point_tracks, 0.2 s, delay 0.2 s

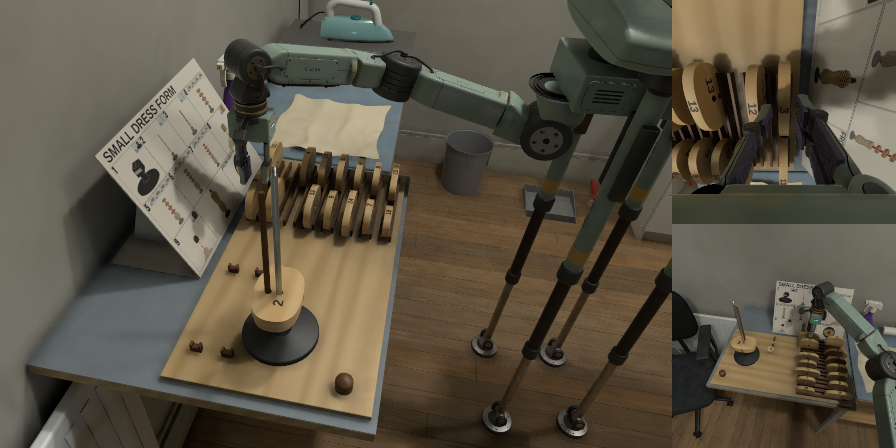R -173 -109 1099, -4 78 63, -98 -15 11, 30. Base. Camera 756, 4 -76 -65
0: (251.0, 122.1, 1.024)
1: (265.6, 174.1, 1.097)
2: (243.1, 170.9, 1.102)
base: (0.000, 0.000, 0.000)

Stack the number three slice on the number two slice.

0: (251.9, 130.6, 1.037)
1: (265.9, 181.4, 1.109)
2: (243.7, 178.1, 1.115)
